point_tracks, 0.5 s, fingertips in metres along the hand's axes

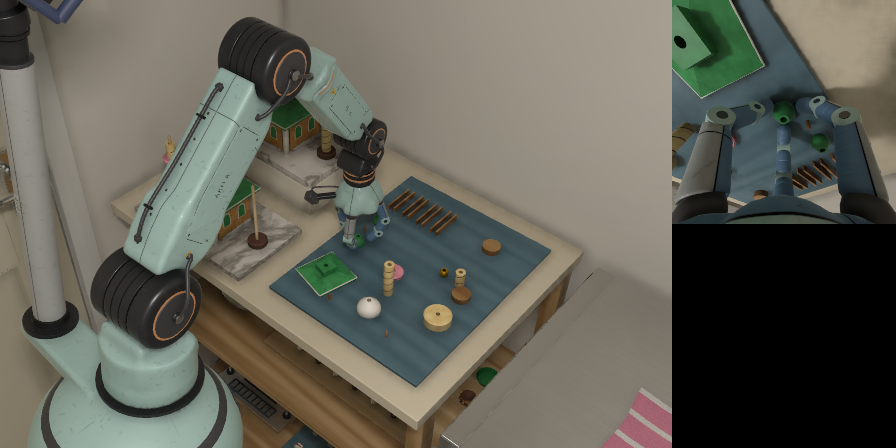R 42 25 1680, 0 74 68, 35 -63 69, 32, tips 0 -23 147, 21 12 147, -22 12 147. Base. Camera 1180, 0 -74 -67
0: (357.7, 189.2, 1.599)
1: (352.0, 244.4, 1.662)
2: (360.9, 227.4, 1.698)
3 thumb: (0.000, -0.023, 0.147)
4 index: (0.021, 0.012, 0.147)
5 middle: (-0.022, 0.012, 0.147)
base: (0.000, 0.000, 0.000)

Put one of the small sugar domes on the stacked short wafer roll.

0: (357.6, 192.0, 1.603)
1: (354.0, 243.0, 1.674)
2: (359.0, 233.5, 1.694)
3 thumb: (0.000, -0.017, 0.147)
4 index: (0.015, 0.008, 0.147)
5 middle: (-0.017, 0.010, 0.147)
